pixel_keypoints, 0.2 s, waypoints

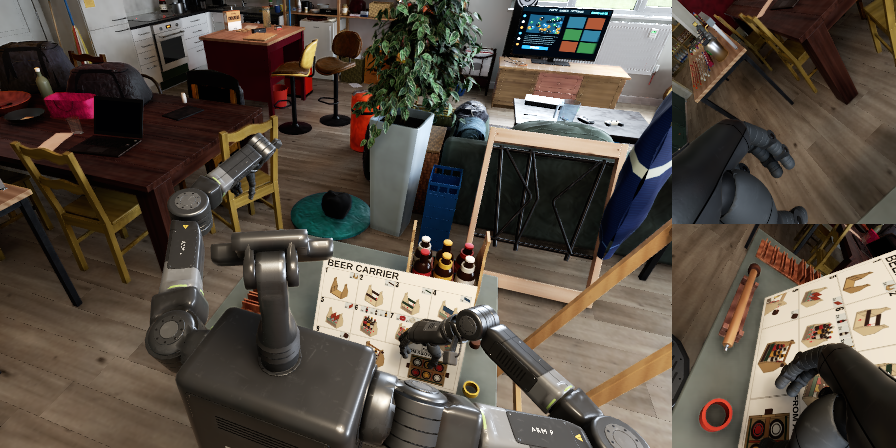R 212 344 1007, -1 81 59, -83 -34 45, 50, tips 15 14 124, 24 79 125, 6 79 125, -10 40 66, -21 39 60. L -307 -102 1313, -2 81 59, 86 31 -41, 37, tips 15 -21 125, 24 -73 125, 6 -72 125, -10 -40 66, -21 -39 59. Base. Camera 993, 1 -81 -59

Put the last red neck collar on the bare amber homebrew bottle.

R580681510585734510565714509t500500500i500500500r500499499l500500500 L404405501416458498401448502t500500500i500499500m500500501r500500498l500500499 B500500500
